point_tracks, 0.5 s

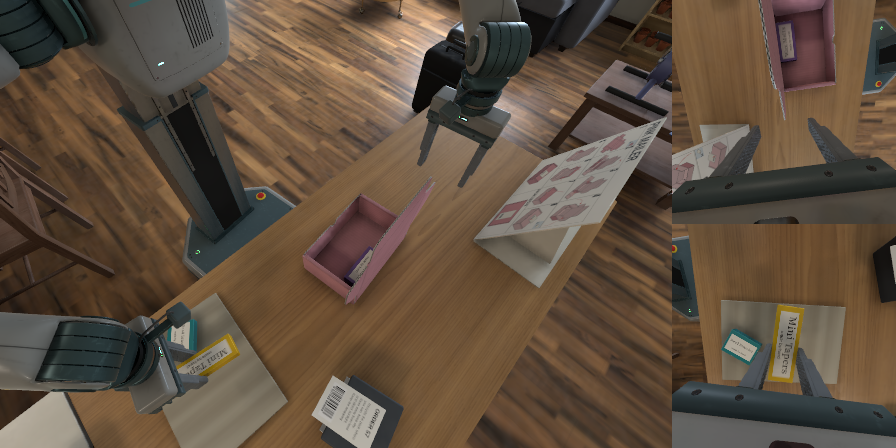R -267 272 584, 7 48 88, 57 70 -43, 43. L 232 -119 678, -2 53 85, -79 -52 31, 87. Base. Camera 740, 2 -53 -85
0: (155.9, 362.8, 0.479)
1: (186.6, 353.4, 0.598)
2: (199.3, 383.7, 0.571)
10: (461.6, 124.6, 0.576)
11: (420.0, 157.2, 0.695)
12: (464.3, 180.4, 0.662)
base: (0.000, 0.000, 0.000)

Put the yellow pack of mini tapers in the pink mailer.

0: (224.7, 304.4, 0.492)
1: (250.5, 309.6, 0.608)
2: (246.8, 338.1, 0.580)
10: (462.0, 124.6, 0.577)
11: (420.3, 157.2, 0.695)
12: (464.7, 180.4, 0.662)
